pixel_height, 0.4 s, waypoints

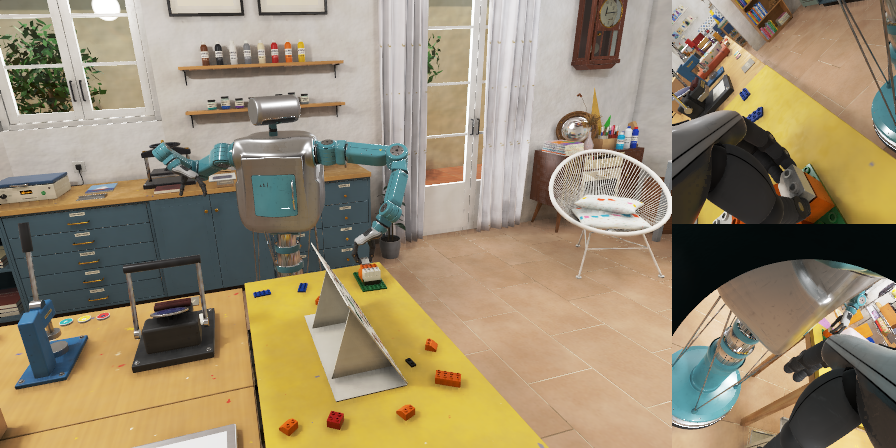R -688 465 1881, 0 100 -1, 99 0 -13, 96, tips 15 -12 123, 21 106 124, 4 106 125. L 82 690 1547, -1 100 0, 98 1 20, 27, tips 15 -25 125, 21 -67 126, 4 -67 126. Base. Camera 756, -2 33 95, 100 5 0

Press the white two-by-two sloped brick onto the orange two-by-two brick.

R192192290t500500500i500500500 L363260060500500500484t503475492i499515495m500509496 B500500500
